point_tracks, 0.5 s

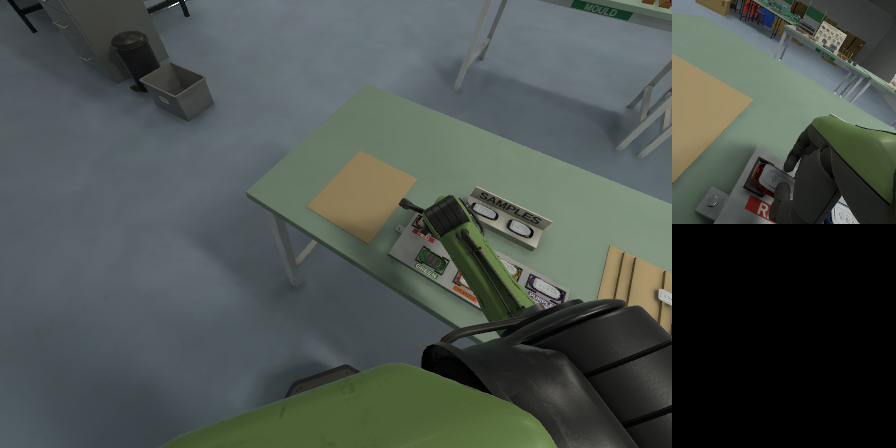R 247 1 773, -7 48 88, 61 -67 42, 6, tips 18 31 106, 18 61 108, 6 43 74, -10 40 66. Base. Camera 673, 0 -54 -84
0: (446.8, 198.6, 0.668)
1: (425.9, 227.0, 0.767)
2: (430.7, 220.2, 0.778)
3: (0.018, 0.031, 0.106)
4: (0.018, 0.061, 0.108)
5: (0.006, 0.043, 0.074)
6: (-0.010, 0.040, 0.066)
base: (0.000, 0.000, 0.000)

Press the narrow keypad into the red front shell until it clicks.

0: (446.7, 201.2, 0.675)
1: (426.9, 229.2, 0.774)
2: (430.9, 223.4, 0.784)
3: (0.018, 0.033, 0.107)
4: (0.018, 0.060, 0.108)
